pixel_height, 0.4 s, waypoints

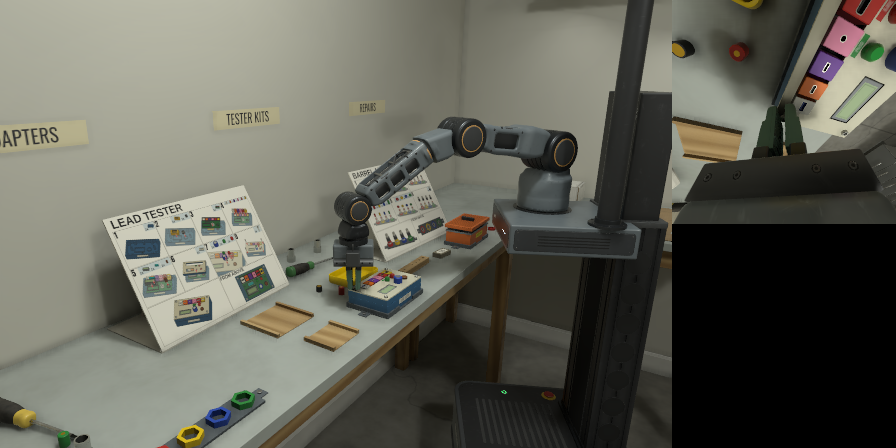R 42 476 1132, 2 100 0, 100 -2 -7, 7. Base. Camera 540, 0 28 96, 100 1 0

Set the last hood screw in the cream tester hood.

R353281064503603500493 B500500500
